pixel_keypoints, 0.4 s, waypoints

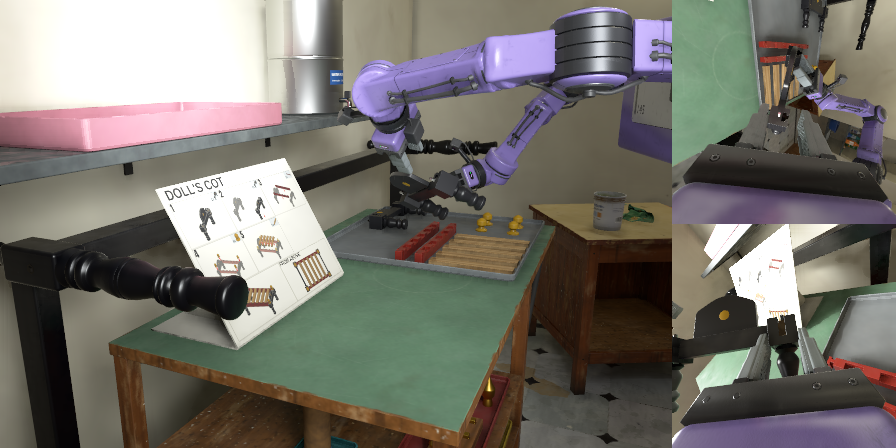R 203 -70 1352, -91 34 -24, -21 11 97, 40. L 142 -131 1115, 35 43 83, 42 -87 27, 42. Base. Camera 1204, -1 -97 -25

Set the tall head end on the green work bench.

R631427483593446479584453472 L553348525579380519568420520 B500500500
